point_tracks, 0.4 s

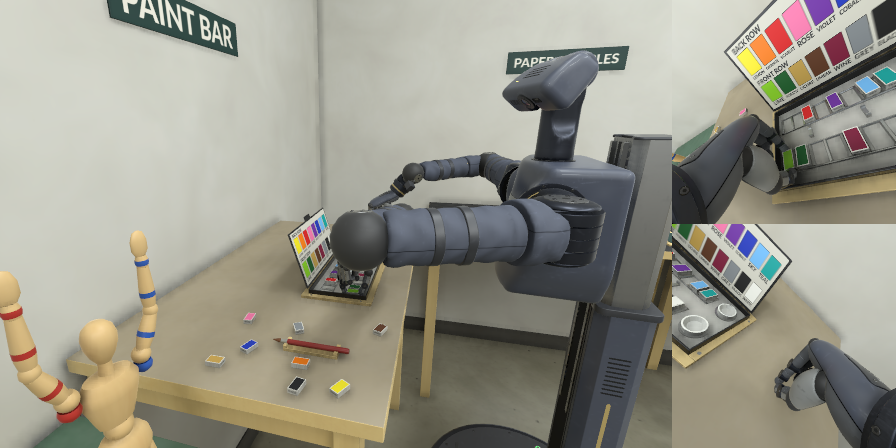R 149 11 1255, -4 96 29, -99 -7 7, 0, tips 14 37 123, 19 48 125, 6 44 68, -10 41 61, -21 40 55. L 41 166 896, -4 96 28, 100 4 0, 15, tips 13 -24 124, 16 -65 126, 7 -44 65, -10 -42 57, -21 -41 52. Camera 433, -1 -96 -28
0: (379.6, 192.9, 1.221)
1: (379.8, 226.3, 1.254)
2: (374.1, 225.9, 1.255)
3: (0.014, 0.037, 0.123)
4: (0.019, 0.048, 0.125)
5: (0.006, 0.044, 0.068)
6: (-0.010, 0.041, 0.061)
7: (-0.021, 0.040, 0.055)
10: (353.8, 243.7, 0.862)
11: (358.1, 288.6, 0.896)
12: (344.1, 288.0, 0.896)
13: (0.013, -0.024, 0.124)
14: (0.016, -0.065, 0.126)
15: (0.007, -0.044, 0.065)
16: (-0.010, -0.042, 0.057)
17: (-0.021, -0.041, 0.052)

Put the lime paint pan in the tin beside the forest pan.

0: (379.5, 193.0, 1.221)
1: (379.7, 226.4, 1.254)
2: (374.0, 226.0, 1.256)
3: (0.015, 0.041, 0.122)
4: (0.019, 0.051, 0.125)
10: (353.7, 242.4, 0.861)
11: (358.9, 287.5, 0.894)
12: (343.3, 286.8, 0.894)
13: (0.014, -0.020, 0.124)
14: (0.016, -0.068, 0.126)
15: (0.006, -0.044, 0.065)
16: (-0.011, -0.043, 0.057)
